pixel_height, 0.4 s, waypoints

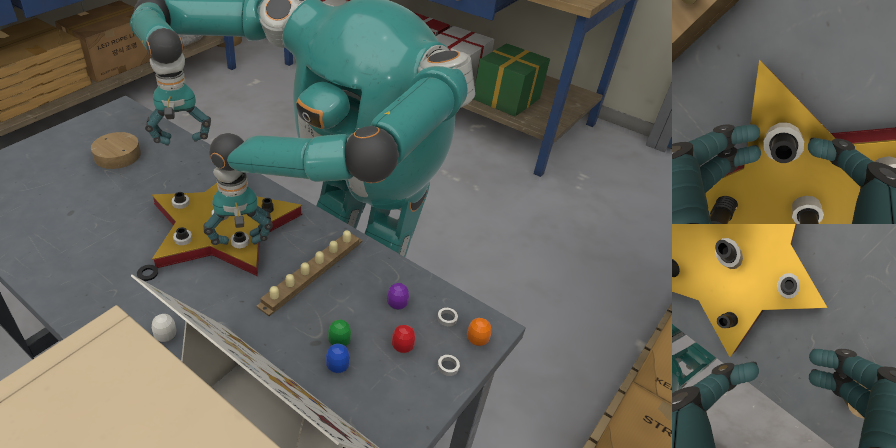R -348 804 1203, 0 100 -1, -99 0 -11, 48, tips 0 -33 129, 12 32 131, -12 32 131. L -196 911 978, 1 100 0, -98 1 -20, 45, tips 0 32 130, 12 -31 131, -12 -30 131. Base. Camera 948, 1 66 75, 100 -1 0

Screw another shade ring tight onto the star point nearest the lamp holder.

R181140144500500500501t500500500i500500500m500500500 L239240037500395500486t500494500i500509500m500508500
